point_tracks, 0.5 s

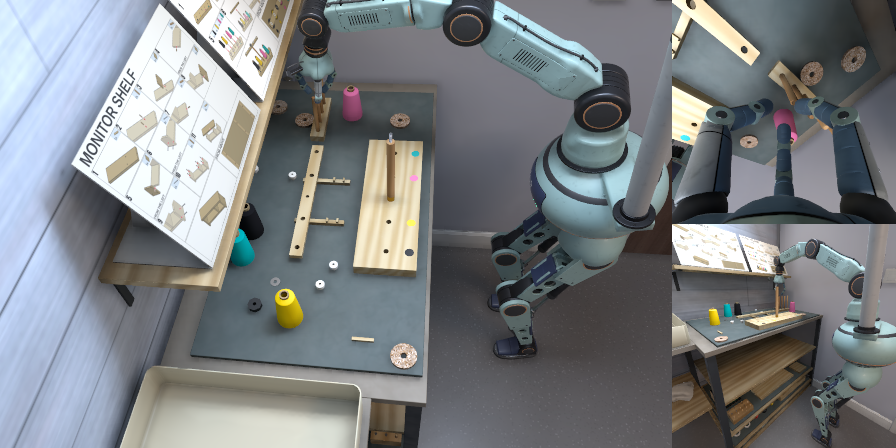R -51 -354 1556, -1 50 86, -11 -86 50, 30, tips 0 -23 146, 20 11 147, -20 11 147. Base. Camera 2053, -8 -61 -79
0: (315.1, 57.9, 1.452)
1: (316.7, 98.3, 1.544)
2: (315.1, 84.5, 1.568)
3: (0.000, -0.023, 0.146)
4: (0.020, 0.011, 0.147)
5: (-0.020, 0.011, 0.147)
base: (0.000, 0.000, 0.000)

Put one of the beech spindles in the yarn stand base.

0: (312.8, 55.5, 1.463)
1: (313.6, 95.5, 1.555)
2: (311.6, 81.6, 1.580)
